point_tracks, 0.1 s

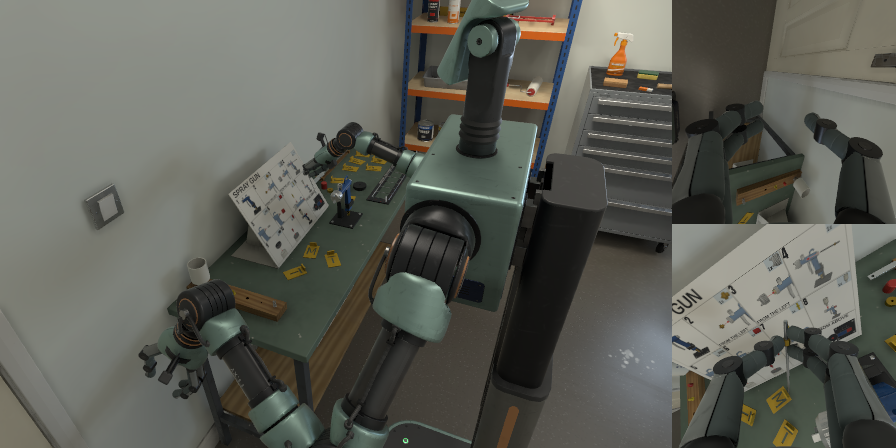R -98 -184 1573, -61 41 68, 69 -16 71, 2, tips 0 -8 145, 12 11 146, -12 11 146. L -323 296 851, -48 70 53, -86 -51 -10, 45, tips 0 32 145, 12 -31 146, -12 -31 146. Base. Camera 979, -3 -82 -57
0: (327.6, 153.3, 1.491)
1: (305.0, 171.1, 1.565)
2: (309.5, 170.6, 1.580)
3: (0.000, -0.008, 0.145)
4: (0.012, 0.011, 0.146)
5: (-0.012, 0.011, 0.146)
10: (184.3, 343.0, 0.788)
11: (150.2, 370.1, 0.848)
12: (180.7, 386.4, 0.854)
13: (0.000, 0.032, 0.145)
14: (0.012, -0.031, 0.146)
15: (-0.012, -0.031, 0.146)
base: (0.000, 0.000, 0.000)

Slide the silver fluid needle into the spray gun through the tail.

0: (333.9, 144.3, 1.522)
1: (313.8, 161.9, 1.605)
2: (318.3, 161.9, 1.617)
3: (0.000, 0.000, 0.142)
4: (0.012, 0.005, 0.144)
5: (-0.012, 0.005, 0.145)
10: (184.5, 342.9, 0.788)
11: (150.3, 370.0, 0.848)
12: (180.9, 386.3, 0.854)
13: (0.000, 0.031, 0.145)
15: (-0.012, -0.030, 0.146)
